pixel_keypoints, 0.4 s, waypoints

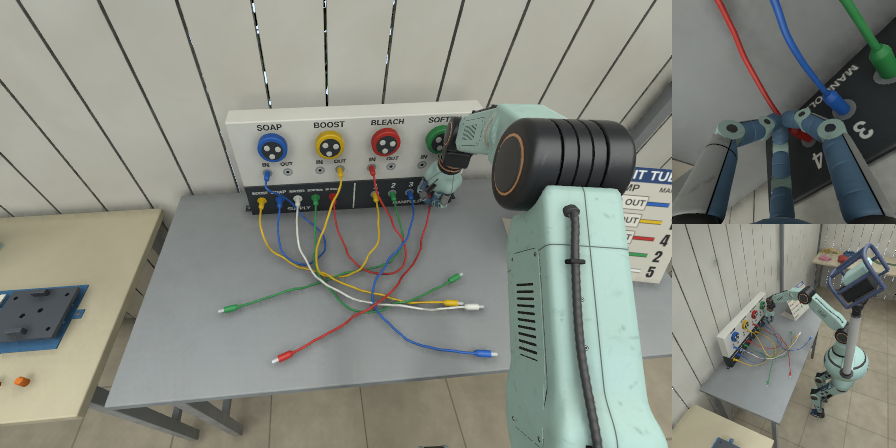R 277 -71 875, -1 48 88, -27 -85 46, 1, tips 0 -10 145, 9 0 145, -6 -2 147. Base. Head -6 49. Camera 676, 0 -66 -75

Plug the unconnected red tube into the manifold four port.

R608427494597473490592457500t500517489i477492483m525491479 B500500500
